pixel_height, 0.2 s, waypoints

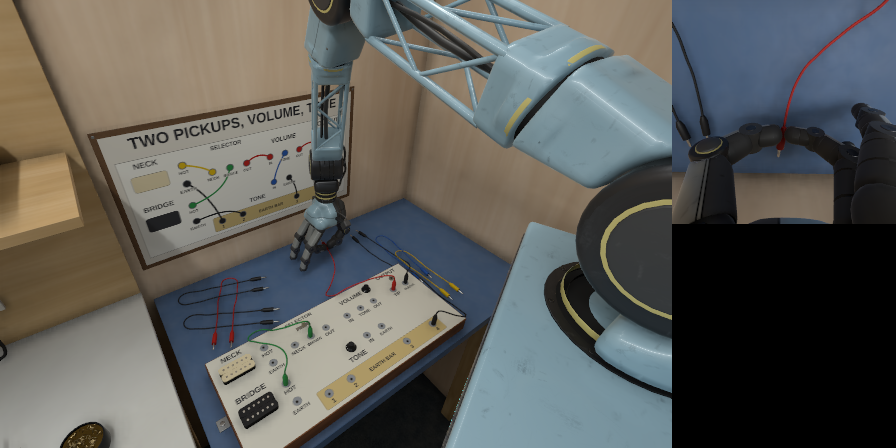R -17 689 825, 1 100 -2, -83 -1 -56, 2, tips 0 -15 157, 30 97 175, 0 11 160, -30 96 176. Base. Camera 724, 1 59 81, 100 -2 0

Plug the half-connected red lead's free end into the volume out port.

R329244061488497494498t500508496i500499501m500487493r500498501 B500500500
